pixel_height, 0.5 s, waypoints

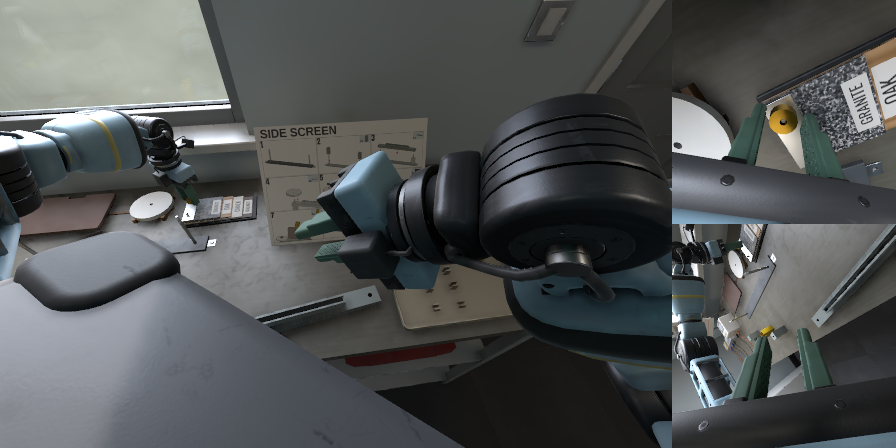R -21 226 172, -66 67 35, 59 74 -32, 26. L -435 506 547, 0 100 0, 87 0 -49, 34. Base. Head 29 49. Camera 554, 0 75 66, 100 0 0

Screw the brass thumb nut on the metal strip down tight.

R316240328 L189197047500501500479 B499500500
